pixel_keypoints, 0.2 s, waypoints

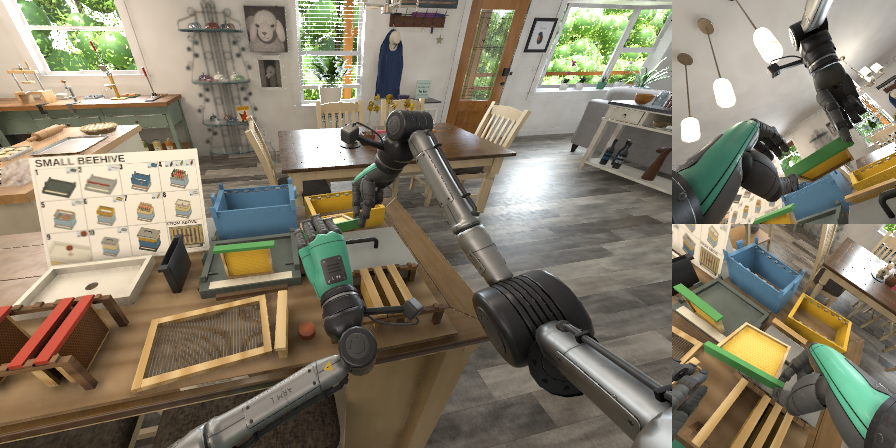R 55 -8 593, -11 97 24, -33 -26 91, 0, tips 17 37 124, 17 55 125, 6 45 62, -10 43 56, -22 42 51. L -26 29 519, -28 -21 94, 15 95 25, 34, tips 15 -22 124, 21 -71 125, 4 -71 125, -12 -72 121, -27 -74 109. Base. Head -8 32. Camera 1438, 0 -83 -55

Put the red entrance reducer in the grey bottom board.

R531411500t502521491i503477489m500500500r500500500l501499501 L490544536483533531479499536t500500500i500500500m500500500r500500500l500500500 B500500500 E500501
